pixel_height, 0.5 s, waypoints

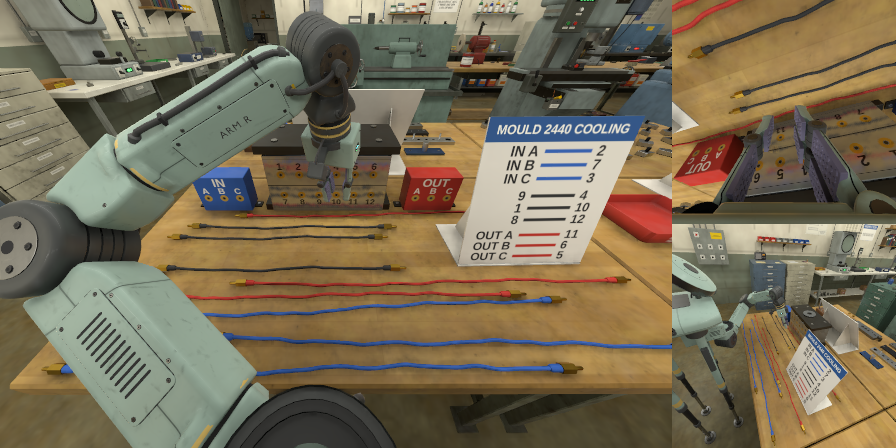R 3 259 402, 8 95 29, -95 -2 31, 26. Base. Head -14 41. Camera 405, 0 66 75, 100 0 0

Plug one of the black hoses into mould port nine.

R361213118494566507500 E500499
